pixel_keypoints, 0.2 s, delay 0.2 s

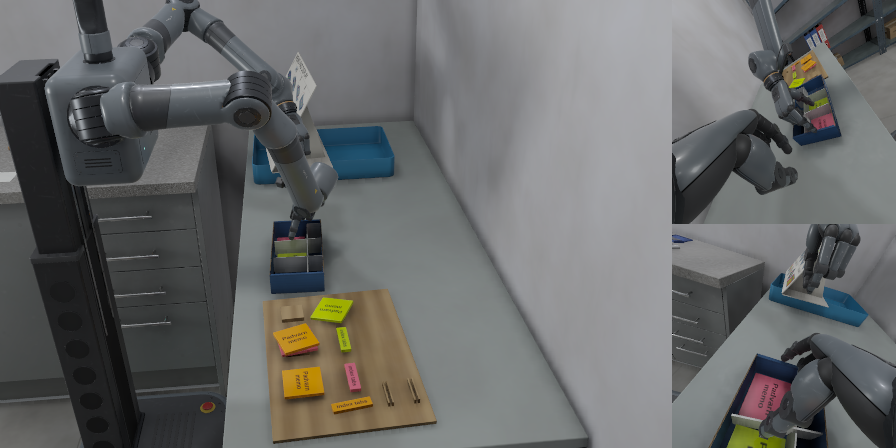R -109 2 1778, -33 82 46, 8 -46 88, 61, tips 16 -6 123, 28 98 125, 6 44 75, -13 40 66. L -119 -171 1881, 7 91 41, -46 -33 82, 10, tips 17 -28 124, 25 -65 125, 6 -44 75, -13 -40 67. Base. Camera 909, -3 -88 -47

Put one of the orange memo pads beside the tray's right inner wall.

R468437468455510467459486472t500500500i500501500m500500500r500500499 L453346500454405502460411498t500500500i500500500m500500501r500499500
